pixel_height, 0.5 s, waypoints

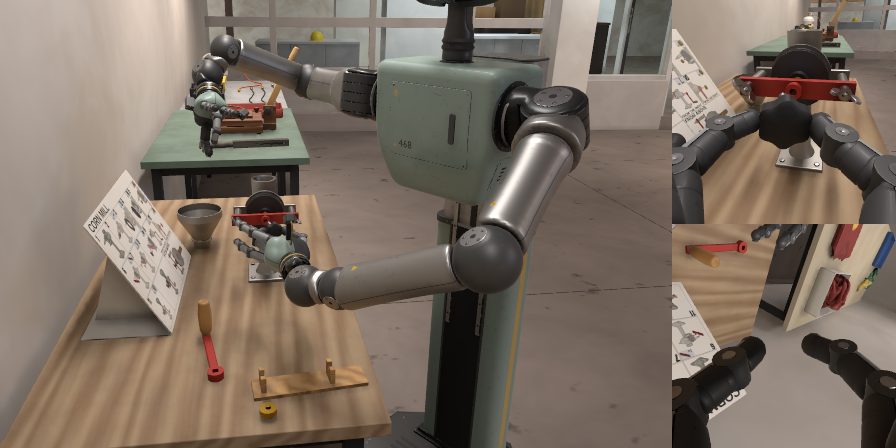R -281 311 1314, 17 56 -81, 45 -78 -44, 24, tips 0 -22 145, 23 100 131, 0 20 146, -23 101 131. L -130 473 1182, -33 -7 94, 94 9 34, 29, tips 0 24 145, 23 -79 145, 0 -22 146, -23 -77 145. Base. Camera 696, 0 36 93, 100 -1 0

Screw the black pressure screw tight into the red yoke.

R205138392500504503501t500499500i500503497m500501500r500502498 L266233199501527466485t500494499i500500500m500511497r500500500 B500500500
